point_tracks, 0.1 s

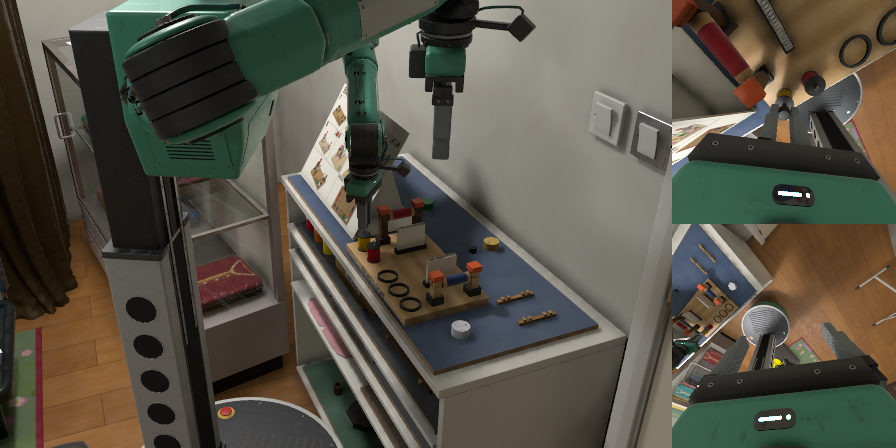R 140 -123 935, 2 87 49, -14 49 -86, 110. L 68 -6 1656, 2 87 49, -40 46 -79, 17. Base. Camera 911, -2 -87 -49
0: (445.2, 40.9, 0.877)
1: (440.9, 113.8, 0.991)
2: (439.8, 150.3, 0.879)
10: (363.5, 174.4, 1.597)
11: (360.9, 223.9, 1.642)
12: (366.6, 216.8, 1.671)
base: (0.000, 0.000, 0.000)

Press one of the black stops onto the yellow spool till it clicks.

0: (444.9, 40.8, 0.877)
1: (440.7, 113.7, 0.991)
2: (439.6, 150.1, 0.879)
10: (363.5, 174.6, 1.597)
11: (361.4, 223.4, 1.645)
12: (366.0, 217.8, 1.668)
